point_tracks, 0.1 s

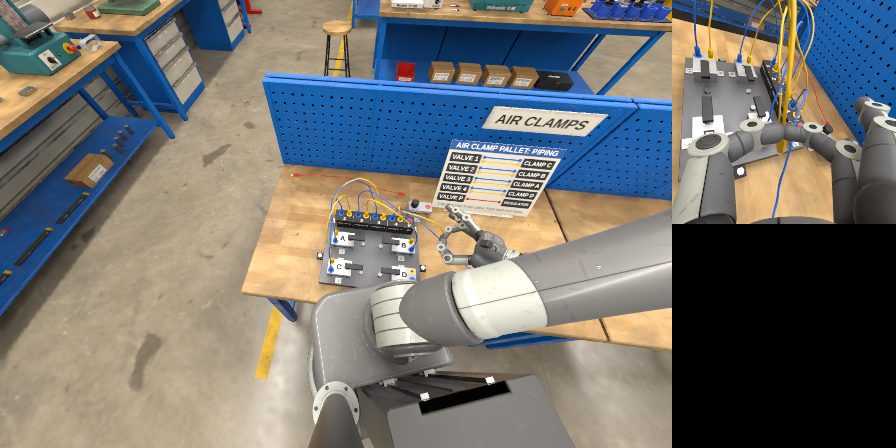R 341 44 762, -70 -29 66, 47 -87 12, 0, tips 0 -11 157, 30 94 177, 0 5 160, -30 95 177. Base. Camera 890, 0 -52 -85
0: (481.3, 249.9, 0.684)
1: (439.0, 239.3, 0.761)
2: (441.6, 233.8, 0.764)
3: (0.000, -0.011, 0.157)
4: (0.030, 0.094, 0.177)
5: (0.000, 0.005, 0.160)
6: (-0.030, 0.095, 0.177)
base: (0.000, 0.000, 0.000)

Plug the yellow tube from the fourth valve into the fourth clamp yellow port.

0: (465.9, 271.0, 0.702)
1: (427.6, 253.4, 0.775)
2: (431.1, 248.8, 0.779)
3: (0.000, 0.013, 0.140)
5: (0.000, -0.031, 0.127)
6: (-0.030, 0.094, 0.176)
